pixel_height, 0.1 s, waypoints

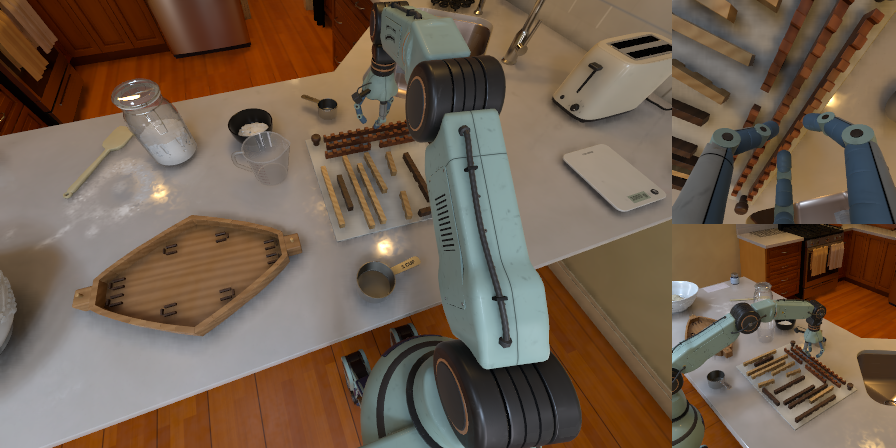R 117 520 674, 0 100 0, -24 0 97, 37, tips 0 -15 146, 28 16 147, -28 16 147. Base. Camera 596, 0 86 52, 100 0 0

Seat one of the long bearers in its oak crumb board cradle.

R374120076500500500500t500500500i501500500m500500500 B510477506
